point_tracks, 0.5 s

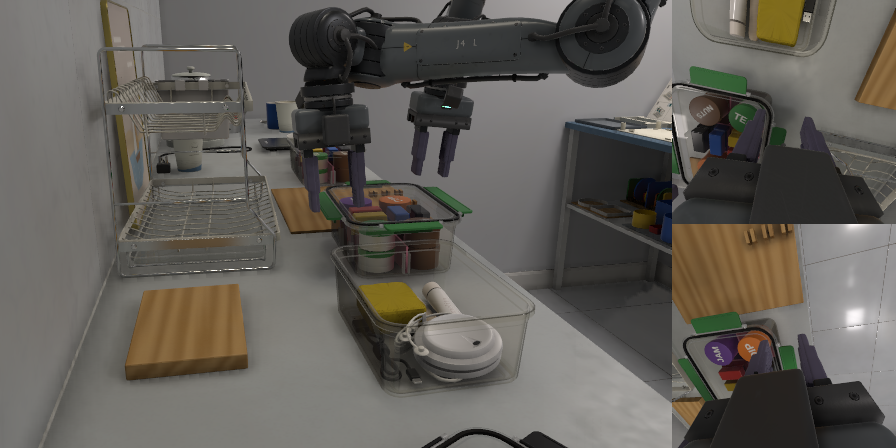R 160 -96 1035, -12 94 33, 98 5 21, 37. L 1 -33 820, 8 97 23, -98 12 -18, 49. Base. Camera 324, 0 -96 -29
0: (441.6, 95.7, 0.996)
1: (413.4, 165.6, 1.029)
2: (445.1, 167.8, 1.041)
10: (328.1, 108.2, 0.793)
11: (310.1, 201.5, 0.814)
12: (360.3, 195.6, 0.827)
base: (0.000, 0.000, 0.000)

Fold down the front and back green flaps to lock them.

0: (467.2, 102.8, 0.933)
1: (448.4, 179.7, 0.945)
2: (460.5, 181.3, 0.949)
10: (308.4, 103.0, 0.885)
11: (312.4, 185.6, 0.905)
12: (325.5, 183.6, 0.908)
